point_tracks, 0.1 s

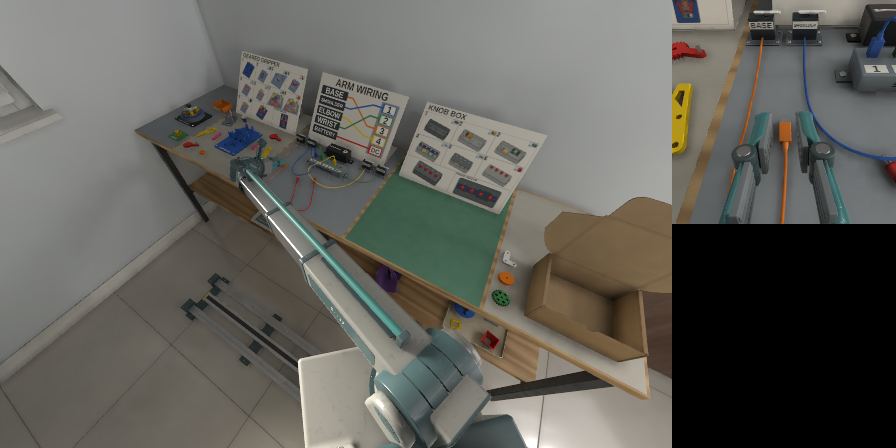R -248 -274 1104, 43 -37 82, 88 38 -29, 20. Base. Camera 1561, 0 -61 -79
0: (258.9, 164.7, 1.005)
1: (273.9, 158.2, 1.110)
2: (281.4, 161.0, 1.099)
base: (0.000, 0.000, 0.000)

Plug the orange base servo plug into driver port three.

0: (261.9, 166.6, 1.026)
1: (276.3, 160.1, 1.130)
2: (283.7, 162.8, 1.119)
